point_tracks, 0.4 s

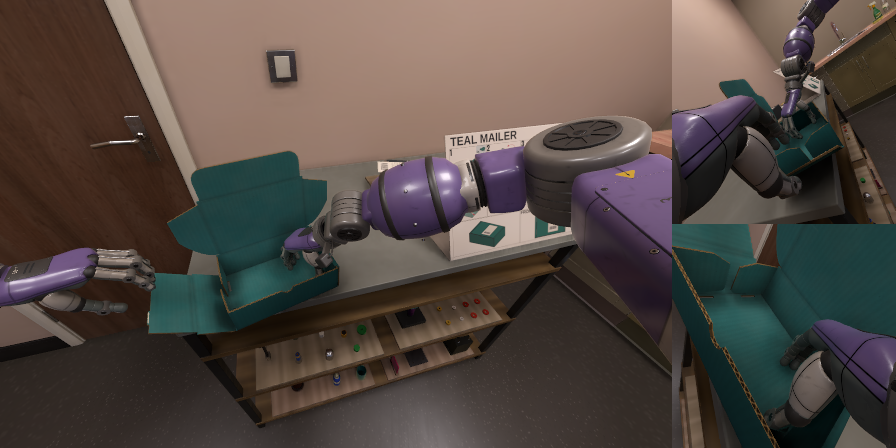R -76 108 580, -1 76 65, -86 -34 38, 62, tips 14 7 124, 20 82 126, 4 85 125, -13 86 122. L -339 119 413, 44 50 75, -75 66 1, 46, tips 14 -17 124, 21 -78 126, 4 -78 125, -13 -78 122. Base. Head -14 40. Camera 1313, 0 -77 -64
0: (298.2, 231.4, 0.503)
1: (317.0, 276.6, 0.565)
2: (288.7, 262.4, 0.596)
3: (0.014, 0.007, 0.124)
4: (0.020, 0.082, 0.126)
5: (0.004, 0.085, 0.125)
6: (-0.013, 0.086, 0.122)
10: (33.9, 268.2, 0.323)
11: (116.2, 307.3, 0.413)
12: (145.9, 281.3, 0.412)
13: (0.014, -0.017, 0.124)
14: (0.021, -0.078, 0.126)
15: (0.004, -0.078, 0.125)
16: (-0.013, -0.078, 0.122)
base: (0.000, 0.000, 0.000)
head: (-0.250, 0.698)

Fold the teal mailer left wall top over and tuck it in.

0: (299.3, 235.4, 0.510)
1: (318.0, 279.6, 0.572)
2: (290.1, 265.6, 0.603)
3: (0.015, 0.009, 0.124)
4: (0.021, 0.085, 0.126)
5: (0.005, 0.085, 0.125)
6: (-0.013, 0.085, 0.122)
10: (40.2, 301.5, 0.354)
11: (114.8, 332.3, 0.443)
12: (142.8, 308.4, 0.442)
13: (0.015, -0.016, 0.124)
